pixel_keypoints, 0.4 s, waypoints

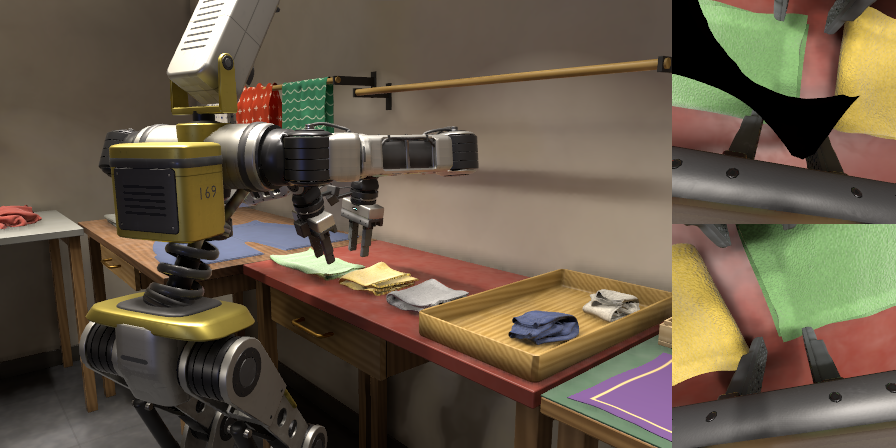R 57 62 1356, -8 96 28, -58 -28 77, 39. L -28 75 1298, 24 85 48, 58 27 -77, 39. Base. Camera 1130, -2 -98 -18

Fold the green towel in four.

R526492504527565509512552507 L480507501497575507483561505 B500500500
